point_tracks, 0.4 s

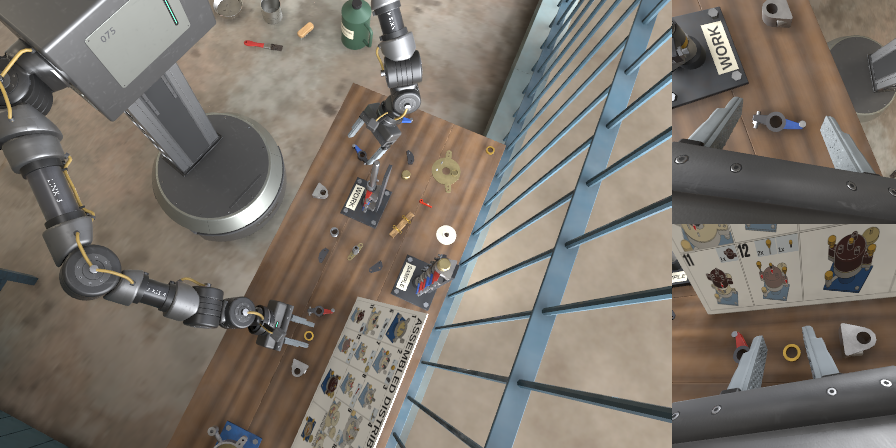R -77 279 1160, 73 37 57, -28 93 -24, 41. L 74 -218 1294, -48 51 71, -54 -81 22, 89. Base. Camera 2016, 0 -25 -97
0: (265.8, 321.4, 1.091)
1: (308.1, 321.1, 1.168)
2: (301.0, 345.0, 1.153)
10: (384.7, 117.4, 1.208)
11: (350.4, 131.2, 1.306)
12: (371.7, 161.0, 1.282)
base: (0.000, 0.000, 0.000)

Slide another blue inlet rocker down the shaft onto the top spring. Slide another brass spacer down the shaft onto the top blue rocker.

0: (266.8, 322.1, 1.095)
1: (309.0, 322.0, 1.170)
2: (301.8, 345.8, 1.155)
10: (384.4, 117.3, 1.208)
11: (350.2, 131.0, 1.305)
12: (371.4, 160.9, 1.282)
